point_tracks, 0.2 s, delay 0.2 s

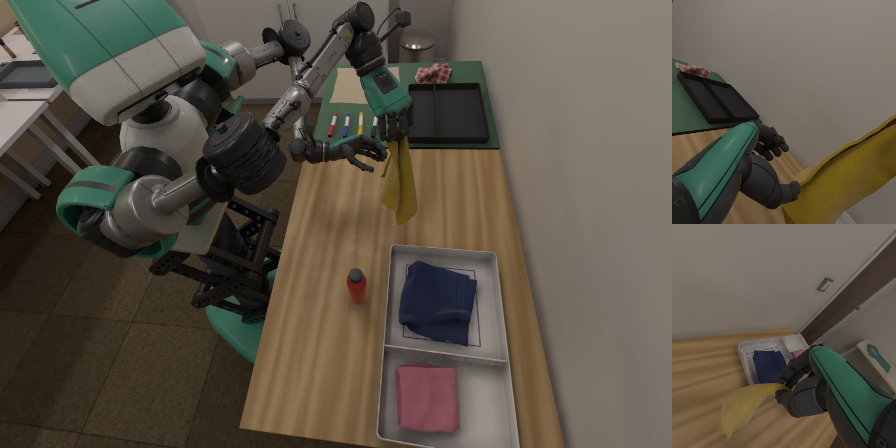R 132 -202 725, 18 52 83, 52 67 -53, 0, tips 14 42 123, 21 56 125, 4 57 125, -13 51 122, -27 53 109. L 111 -174 928, 78 59 -21, -62 72 -31, 46, tips 15 -17 124, 21 -78 125, 4 -79 126, -12 -78 121, -28 -80 109. Base. Camera 876, -10 -56 -82
0: (394.5, 80.7, 0.625)
1: (393.2, 127.0, 0.731)
2: (398.9, 131.9, 0.720)
3: (0.014, 0.042, 0.123)
4: (0.021, 0.056, 0.125)
5: (0.004, 0.057, 0.125)
6: (-0.013, 0.051, 0.122)
7: (-0.027, 0.053, 0.109)
10: (341.1, 136.9, 0.954)
11: (368.1, 168.0, 0.918)
12: (382.2, 152.2, 0.938)
13: (0.015, -0.017, 0.124)
14: (0.021, -0.078, 0.125)
15: (0.004, -0.079, 0.126)
16: (-0.012, -0.078, 0.121)
17: (-0.028, -0.080, 0.109)
base: (0.000, 0.000, 0.000)

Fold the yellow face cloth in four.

0: (394.4, 80.5, 0.625)
1: (393.2, 126.9, 0.730)
2: (398.9, 131.7, 0.720)
3: (0.016, 0.051, 0.120)
4: (0.020, 0.048, 0.122)
5: (0.004, 0.056, 0.124)
6: (-0.013, 0.052, 0.122)
10: (339.1, 144.1, 0.946)
11: (370.5, 173.0, 0.920)
12: (381.5, 156.2, 0.935)
13: (0.015, -0.020, 0.124)
14: (0.021, -0.075, 0.125)
15: (0.004, -0.075, 0.125)
16: (-0.012, -0.074, 0.121)
17: (-0.028, -0.076, 0.109)
